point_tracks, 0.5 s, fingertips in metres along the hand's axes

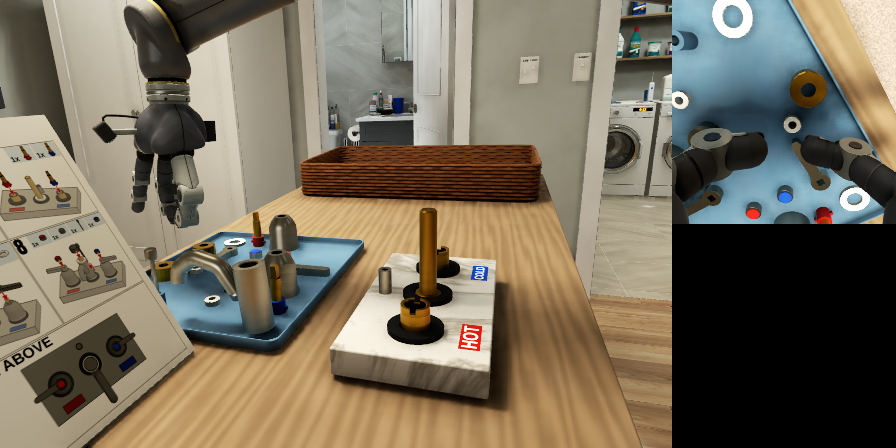R -239 -2 712, 1 98 21, -57 -17 80, 23, tips 0 -24 157, 30 124 157, 0 22 160, -30 125 157. Base. Camera 1117, -5 -96 -28
0: (171.2, 141.7, 0.686)
1: (181.9, 224.3, 0.694)
2: (173.4, 219.5, 0.729)
3 thumb: (0.000, -0.024, 0.157)
4 index: (0.030, 0.124, 0.157)
5 middle: (0.000, 0.022, 0.160)
6 ring: (-0.030, 0.125, 0.157)
base: (0.000, 0.000, 0.000)

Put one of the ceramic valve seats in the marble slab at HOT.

0: (184.1, 178.8, 0.711)
1: (199.2, 256.3, 0.731)
2: (185.7, 250.0, 0.760)
3 thumb: (0.000, -0.024, 0.158)
4 index: (0.030, 0.125, 0.157)
5 middle: (0.000, 0.023, 0.161)
